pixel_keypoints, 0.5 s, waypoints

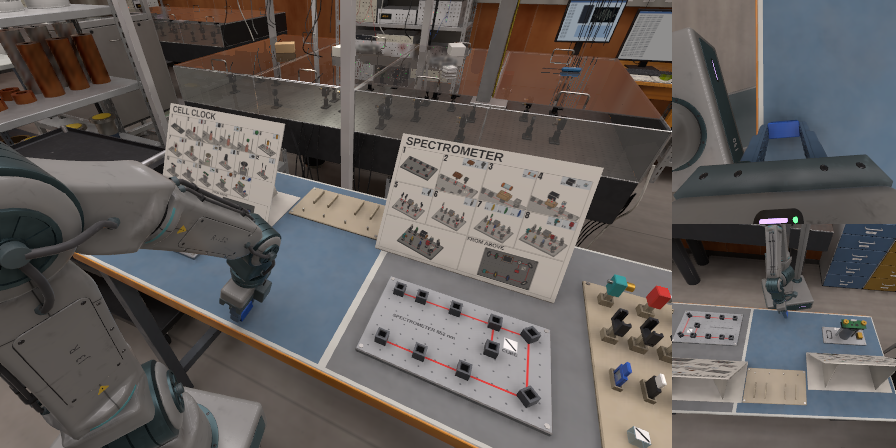R -200 177 701, -28 67 68, 37 -58 73, 43. Base. Camera 595, -1 -78 -62

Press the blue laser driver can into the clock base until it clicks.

R401539505390603510404578498 B500500500
